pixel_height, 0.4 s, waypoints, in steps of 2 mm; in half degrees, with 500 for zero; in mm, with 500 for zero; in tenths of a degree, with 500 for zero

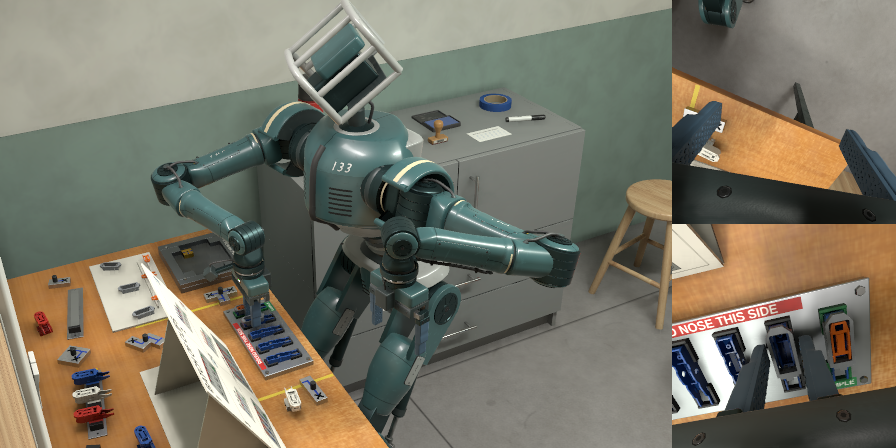R -214 1108 1501, -1 100 1, -45 -1 90, 29. L 94 964 1248, 0 100 0, 62 0 -78, 110. Base. Camera 1942, -1 50 86, 100 2 0

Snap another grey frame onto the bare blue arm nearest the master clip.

R249306428499500500500 L397332489 B500500500
